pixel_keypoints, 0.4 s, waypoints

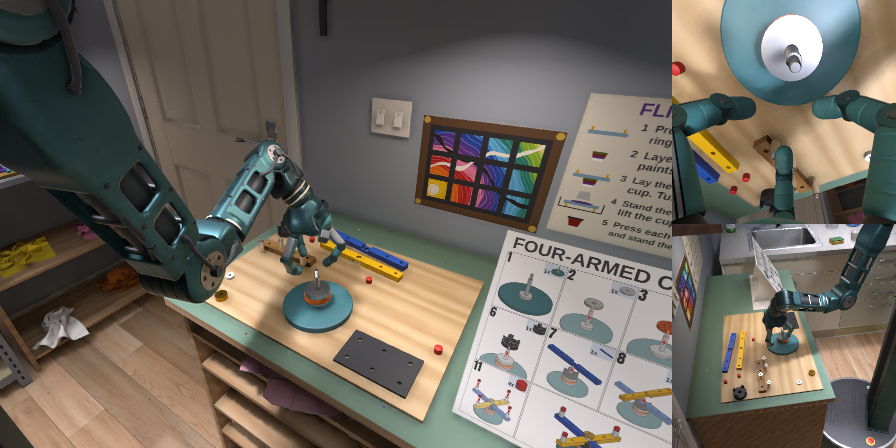R -58 86 775, 1 87 50, -100 -3 8, 57, tips 0 -37 142, 32 18 142, -32 18 142. Base. Camera 547, -1 -87 -50

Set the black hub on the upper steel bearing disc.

R455428615472492623445501590t500500500i500500500m500500500 B500500500
